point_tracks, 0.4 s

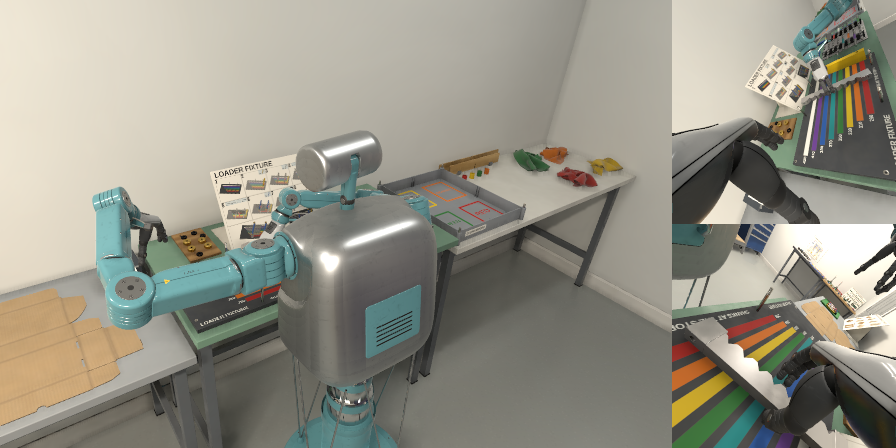R -223 122 1627, -2 85 53, -70 37 -61, 45, tips 15 16 124, 24 77 126, 6 76 125. L -506 70 1306, -5 86 50, -18 49 -85, 96, tips 15 12 123, 21 -106 124, 4 -106 125. Base. Camera 970, 5 -86 -50
0: (268.3, 229.2, 1.563)
1: (277.6, 254.7, 1.647)
2: (262.7, 262.5, 1.607)
3: (0.015, 0.016, 0.124)
4: (0.024, 0.077, 0.126)
5: (0.006, 0.076, 0.125)
10: (145.3, 210.4, 1.246)
11: (140.7, 260.1, 1.257)
12: (162.1, 237.6, 1.356)
13: (0.015, 0.012, 0.123)
14: (0.021, -0.106, 0.124)
15: (0.004, -0.106, 0.125)
base: (0.000, 0.000, 0.000)

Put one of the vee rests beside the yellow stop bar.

0: (268.1, 229.8, 1.565)
1: (276.4, 255.8, 1.645)
2: (263.7, 262.5, 1.612)
3: (0.015, 0.022, 0.124)
4: (0.024, 0.072, 0.126)
5: (0.006, 0.071, 0.125)
10: (145.2, 210.4, 1.245)
11: (140.6, 260.1, 1.256)
12: (162.0, 237.6, 1.356)
